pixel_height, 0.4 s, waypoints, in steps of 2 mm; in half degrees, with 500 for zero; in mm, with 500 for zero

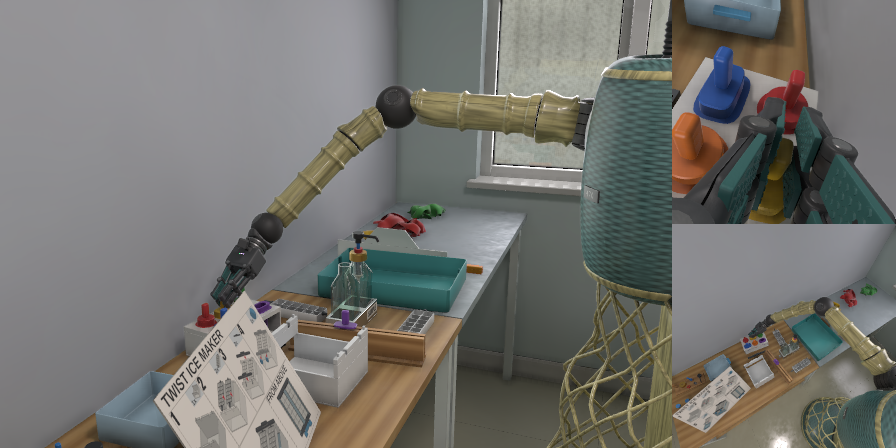R -294 619 1554, -44 57 -70, -85 0 53, 11. Camera 1545, 0 27 96, 100 1 0

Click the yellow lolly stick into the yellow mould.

R222295464500501500511
